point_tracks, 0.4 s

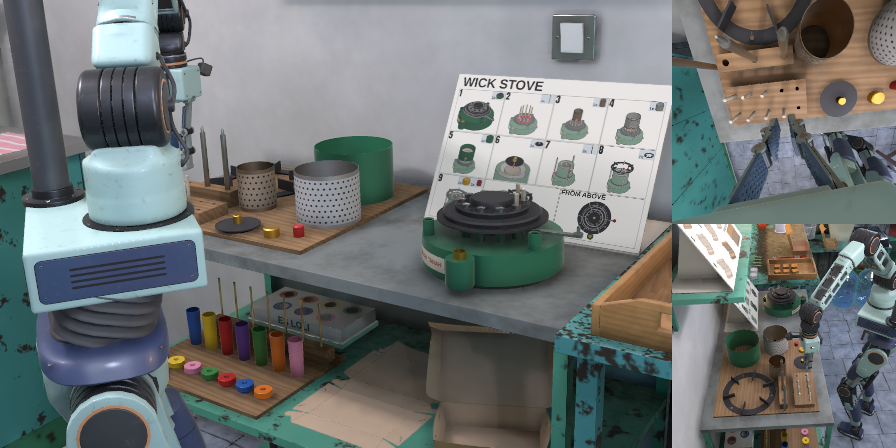R -309 -130 1761, 5 95 31, 89 10 -45, 17. Base. Camera 1408, -5 -95 -31
0: (173.4, 97.9, 1.723)
1: (172.3, 157.2, 1.769)
2: (187.4, 158.4, 1.752)
base: (0.000, 0.000, 0.000)

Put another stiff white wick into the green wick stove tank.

0: (174.9, 110.8, 1.731)
1: (173.7, 169.5, 1.777)
2: (188.7, 170.9, 1.761)
